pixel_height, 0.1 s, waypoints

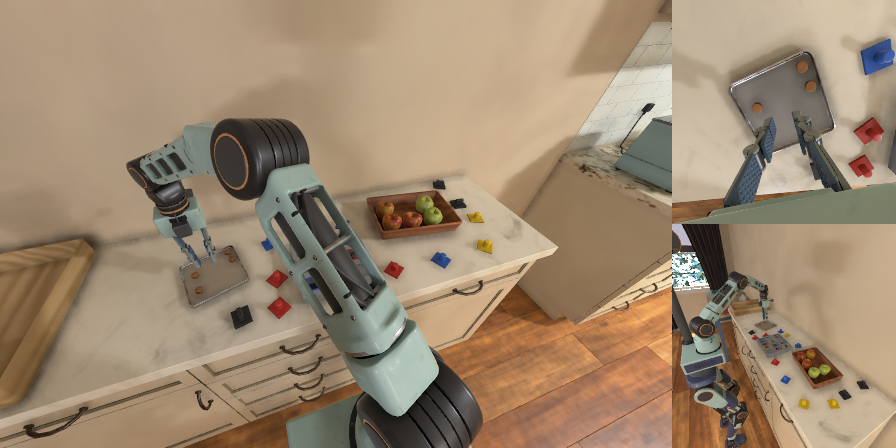R -373 549 452, 1 100 0, 89 -1 45, 30. Base. Camera 636, 0 68 73, 100 0 0

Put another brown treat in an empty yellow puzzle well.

R192258086501509502500 B500500500
